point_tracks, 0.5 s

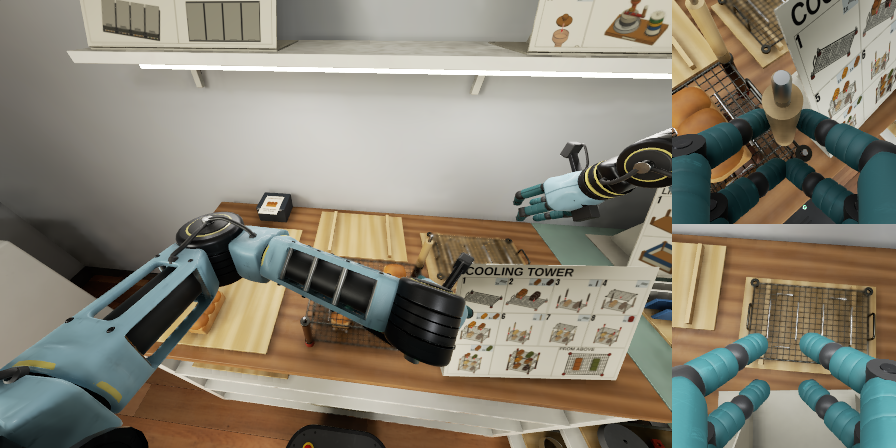R 433 -33 501, 2 24 97, 100 1 -2, 20, tips 18 -18 131, 19 18 131, -19 18 131, -19 -18 131. L 192 148 422, 46 23 86, 70 50 -51, 14, tips 19 15 131, 19 -16 131, -19 -5 128, -19 7 128. Base. Head 6 44. Camera 1515, 0 -72 -69
0: (585.6, 186.6, 0.385)
1: (519.3, 208.1, 0.501)
2: (537.6, 208.3, 0.500)
3: (0.018, -0.018, 0.131)
4: (0.019, 0.018, 0.131)
5: (-0.019, 0.018, 0.131)
6: (-0.019, -0.018, 0.131)
10: (431.0, 307.5, 0.319)
11: (445.6, 308.0, 0.413)
12: (428.7, 295.7, 0.430)
13: (0.019, 0.015, 0.131)
14: (0.019, -0.016, 0.131)
15: (-0.019, -0.005, 0.128)
16: (-0.019, 0.007, 0.128)
base: (0.000, 0.000, 0.000)
head: (0.105, 0.766)

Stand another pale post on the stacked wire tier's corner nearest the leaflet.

0: (584.7, 186.4, 0.385)
1: (518.7, 207.9, 0.502)
2: (537.1, 208.1, 0.501)
10: (428.3, 324.0, 0.342)
11: (439.6, 318.7, 0.439)
12: (430.0, 311.4, 0.449)
13: (0.019, 0.005, 0.127)
14: (0.019, 0.001, 0.124)
15: (-0.019, 0.003, 0.125)
16: (-0.019, 0.000, 0.125)
head: (0.104, 0.766)
